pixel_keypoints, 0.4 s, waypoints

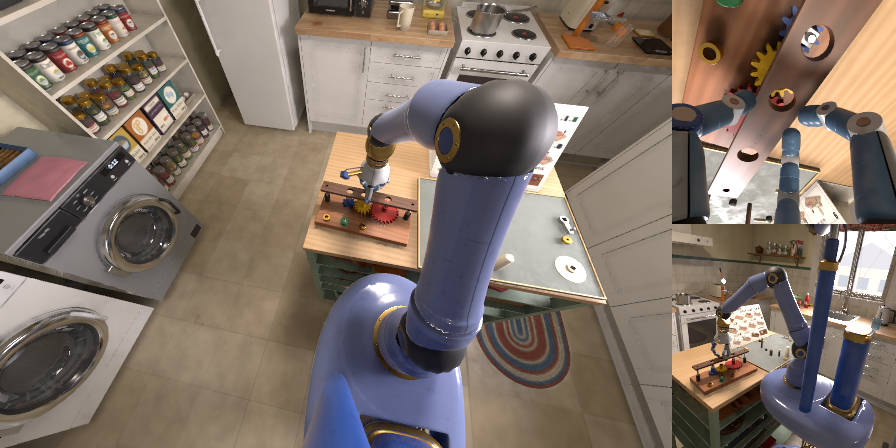R 112 -107 743, 1 43 90, 28 -87 41, 35, tips 0 -36 146, 14 15 143, -13 16 143. Base. Camera 712, 0 -50 -87

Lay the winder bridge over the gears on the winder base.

R537421510531460516533447506t500518495i495490496m505487495
